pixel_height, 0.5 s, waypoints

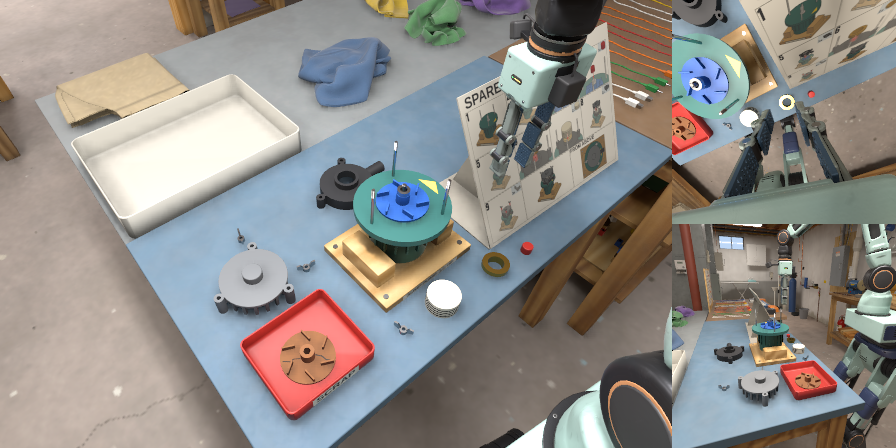R 261 486 541, -1 100 1, 89 0 45, 37. Base. Camera 724, -2 76 65, 100 3 0

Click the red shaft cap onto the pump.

R538215101500484499501
